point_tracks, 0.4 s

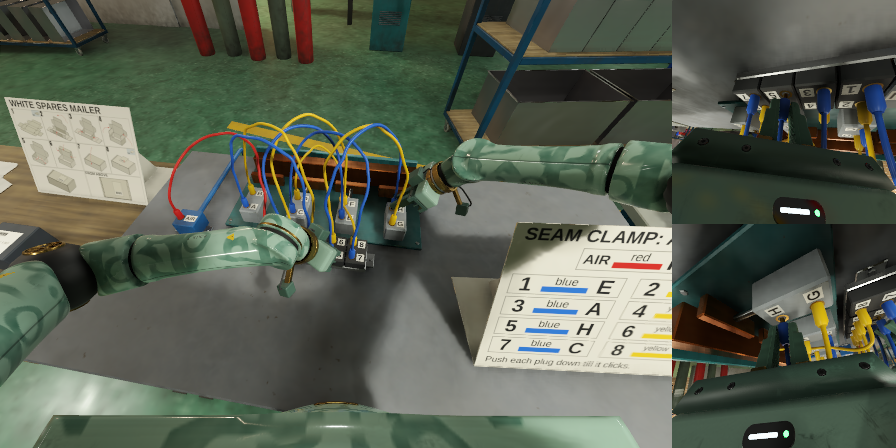R 157 -56 664, -53 31 79, -41 72 -55, 14. L -17 58 595, 36 14 92, -78 -49 38, 14. Base. Head 0 52. Camera 572, 0 -62 -78
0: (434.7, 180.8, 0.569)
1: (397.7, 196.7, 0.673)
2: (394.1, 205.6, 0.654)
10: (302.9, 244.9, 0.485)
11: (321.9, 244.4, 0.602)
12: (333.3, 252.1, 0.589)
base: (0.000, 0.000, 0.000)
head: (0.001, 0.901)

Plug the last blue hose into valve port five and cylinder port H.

0: (433.3, 185.1, 0.579)
1: (396.4, 202.2, 0.679)
2: (394.3, 207.4, 0.668)
10: (303.7, 248.6, 0.495)
11: (324.4, 249.3, 0.609)
12: (331.0, 253.8, 0.602)
head: (0.000, 0.900)
